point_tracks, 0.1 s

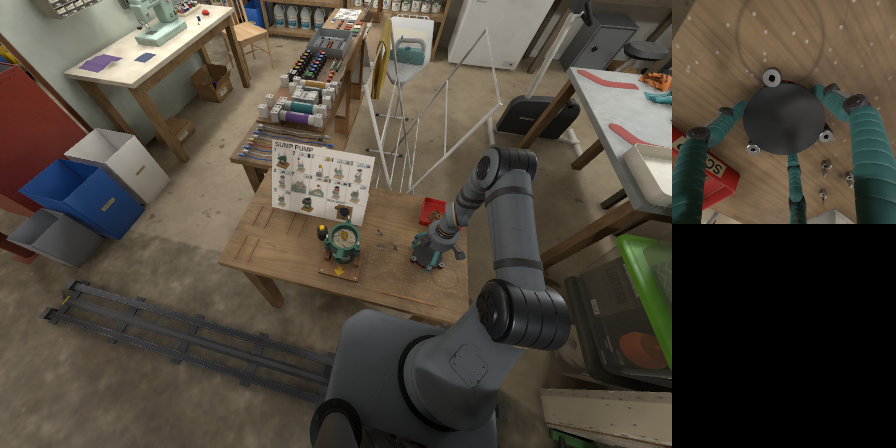R 366 132 992, 0 54 84, -25 81 -53, 109. Base. Head 15 57. Camera 914, 0 -54 -84
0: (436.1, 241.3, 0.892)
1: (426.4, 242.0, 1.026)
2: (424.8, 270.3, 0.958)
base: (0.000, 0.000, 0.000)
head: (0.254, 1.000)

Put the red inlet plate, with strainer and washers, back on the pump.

0: (436.5, 240.7, 0.887)
1: (426.8, 242.2, 1.020)
2: (425.3, 268.9, 0.956)
